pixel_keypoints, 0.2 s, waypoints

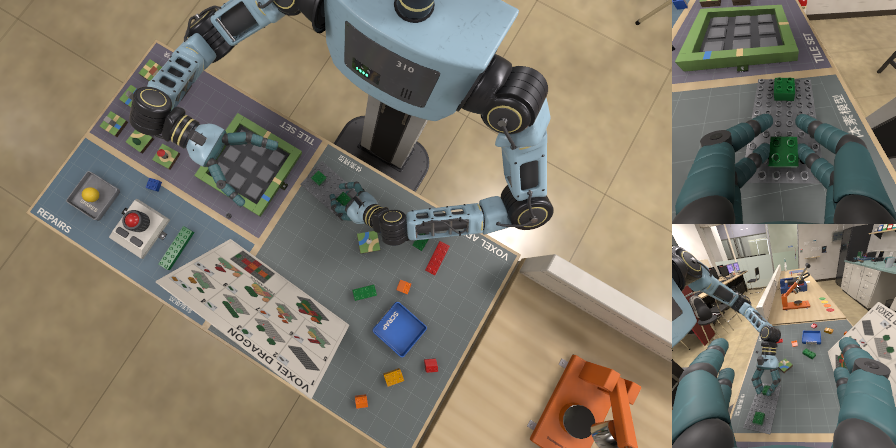R -163 -104 776, 84 49 22, -50 87 -2, 112, tips 19 -66 131, 19 66 131, -19 66 131, -19 -66 131. L 15 -80 1102, -57 -40 72, 66 -74 11, 22, tips 19 19 131, 19 -19 131, -19 -21 131, -19 21 131. Base. Camera 1115, -1 -15 -99

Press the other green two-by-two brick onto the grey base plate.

R364374500435380500402464499 L531481502510447502498467501t500504500i500496500m500524490r500477491 B500501500
